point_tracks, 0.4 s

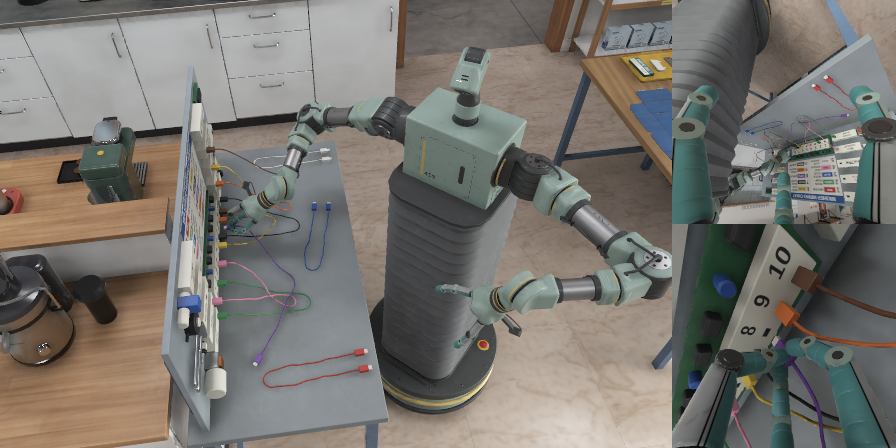R -353 3 1896, -75 51 42, 65 46 61, 5, tips 0 -4 140, 13 3 144, -14 3 144. L 320 224 1404, -38 32 87, -21 88 -42, 142, tips 0 82 147, 71 -41 147, -71 -41 147. Base. Camera 1491, -4 -67 -74
0: (256.1, 205.7, 1.847)
1: (228.9, 222.3, 1.889)
2: (234.5, 225.7, 1.904)
3: (0.000, -0.004, 0.140)
4: (0.013, 0.003, 0.144)
5: (-0.014, 0.003, 0.144)
10: (490.7, 302.2, 1.300)
11: (457.5, 342.8, 1.370)
12: (465.1, 282.0, 1.438)
13: (0.000, 0.082, 0.147)
14: (0.071, -0.041, 0.147)
15: (-0.071, -0.041, 0.147)
base: (0.000, 0.000, 0.000)

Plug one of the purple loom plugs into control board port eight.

0: (254.8, 206.0, 1.845)
1: (226.4, 221.8, 1.884)
2: (234.5, 226.7, 1.906)
3: (0.000, -0.001, 0.138)
4: (-0.023, -0.007, 0.115)
5: (0.022, -0.006, 0.116)
10: (490.7, 302.4, 1.300)
11: (457.4, 343.0, 1.370)
12: (465.0, 282.2, 1.438)
